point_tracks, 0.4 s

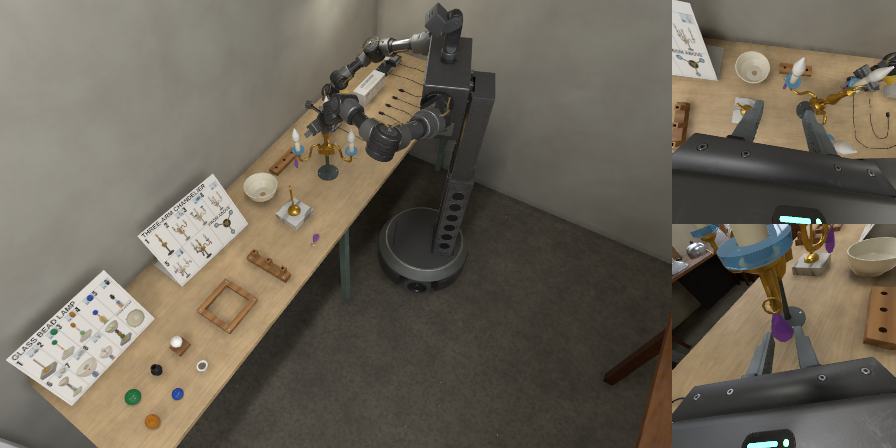R -36 -491 2367, -3 98 -21, -100 -2 7, 29. L -96 -383 1878, -42 15 90, 68 -61 41, 55. Base. Camera 1752, -4 -59 -80
0: (328.9, 106.8, 2.392)
1: (332.7, 128.2, 2.366)
2: (323.4, 128.2, 2.369)
10: (323.2, 119.5, 1.770)
11: (318.1, 125.0, 1.893)
12: (305.3, 134.6, 1.862)
base: (0.000, 0.000, 0.000)

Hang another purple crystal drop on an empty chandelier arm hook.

0: (328.9, 107.5, 2.394)
1: (334.5, 129.0, 2.367)
2: (321.6, 128.9, 2.371)
